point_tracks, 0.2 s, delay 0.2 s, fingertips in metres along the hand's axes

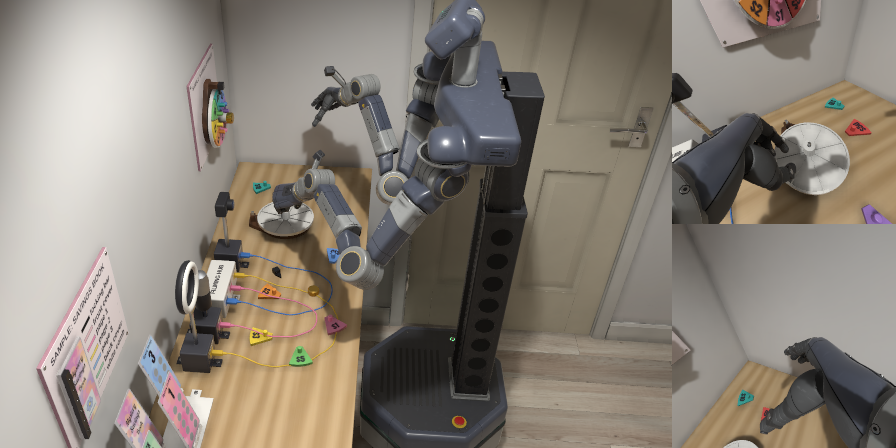R -64 -344 2132, -65 61 46, -1 -62 79, 96, tips 15 -12 123, 21 106 124, 4 106 125, -13 107 122, -28 104 102. L -136 -58 2055, 8 43 90, 97 16 -16, 8, tips 15 -29 124, 15 -62 125, 7 -43 74, -10 -40 66, -21 -39 59. Base. Camera 2148, 1 -79 -62
0: (339.6, 85.5, 2.076)
1: (314.4, 121.8, 2.086)
2: (314.7, 103.5, 2.177)
3 thumb: (0.015, -0.012, 0.123)
4 index: (0.021, 0.106, 0.124)
5 middle: (0.004, 0.106, 0.125)
6 ring: (-0.013, 0.107, 0.122)
7 little: (-0.028, 0.104, 0.102)
10: (283.8, 184.6, 1.947)
11: (294.2, 204.6, 2.053)
12: (285.1, 203.1, 2.057)
13 thumb: (0.015, -0.029, 0.124)
14 index: (0.015, -0.062, 0.125)
15 middle: (0.007, -0.043, 0.074)
16 ring: (-0.010, -0.040, 0.066)
17 little: (-0.021, -0.039, 0.059)
base: (0.000, 0.000, 0.000)

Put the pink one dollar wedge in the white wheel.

0: (339.7, 85.5, 2.076)
1: (314.4, 121.8, 2.086)
2: (314.8, 103.5, 2.177)
10: (287.3, 193.2, 1.911)
11: (300.3, 221.5, 1.997)
12: (292.3, 217.4, 2.012)
13 thumb: (0.015, -0.028, 0.125)
14 index: (0.015, -0.065, 0.126)
15 middle: (0.006, -0.043, 0.075)
17 little: (-0.021, -0.039, 0.060)
